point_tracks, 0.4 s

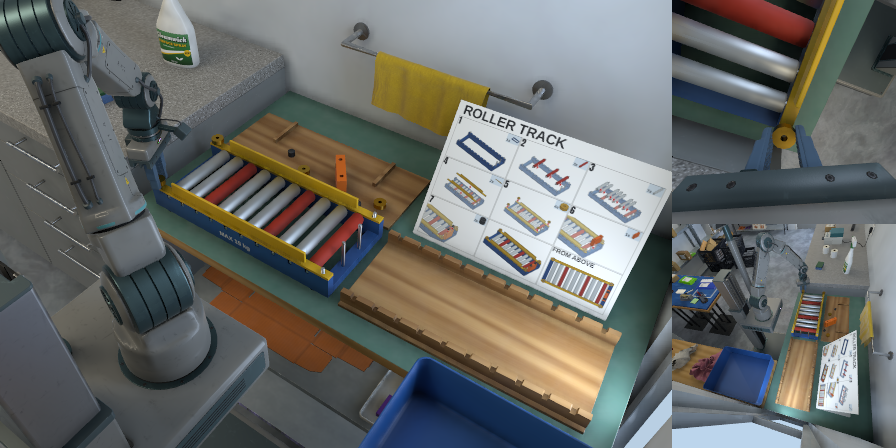R -391 -100 1277, -1 71 70, -17 69 -70, 27. Base. Camera 912, 1 -71 -70
0: (145.6, 133.0, 1.192)
1: (161.8, 170.9, 1.293)
2: (153.5, 184.5, 1.260)
base: (0.000, 0.000, 0.000)

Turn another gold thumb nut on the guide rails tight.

0: (145.7, 132.9, 1.193)
1: (162.2, 176.4, 1.280)
2: (153.1, 178.9, 1.274)
